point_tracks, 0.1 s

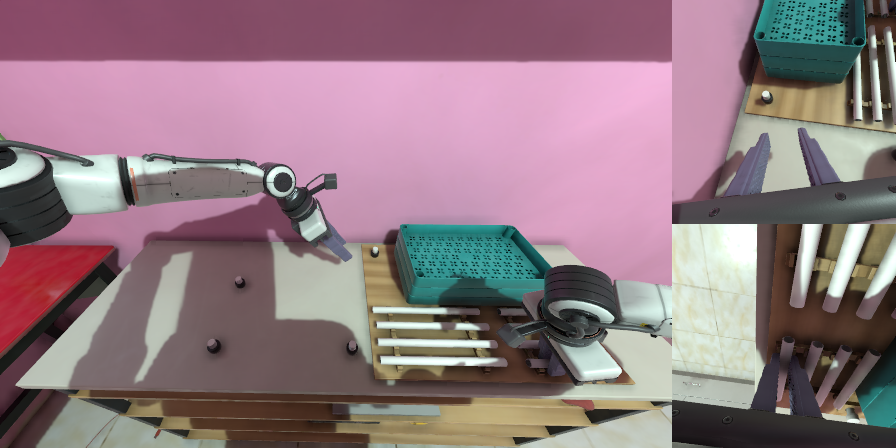R 424 274 440, 42 70 57, 2 -64 77, 13. L 19 65 583, 51 57 65, 27 61 -75, 42. Base. Head 0 40. Camera 518, 0 -77 -64
0: (559.8, 337.1, 0.372)
1: (556.9, 372.1, 0.427)
2: (544.6, 353.1, 0.453)
10: (316.1, 221.6, 0.506)
11: (345.7, 256.5, 0.560)
12: (338.8, 240.0, 0.607)
base: (0.000, 0.000, 0.000)
head: (0.001, 0.691)

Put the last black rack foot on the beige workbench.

0: (559.9, 336.9, 0.372)
1: (554.4, 368.0, 0.432)
2: (547.0, 356.7, 0.448)
10: (334.4, 217.6, 0.531)
11: (361.1, 250.5, 0.588)
12: (352.5, 235.2, 0.634)
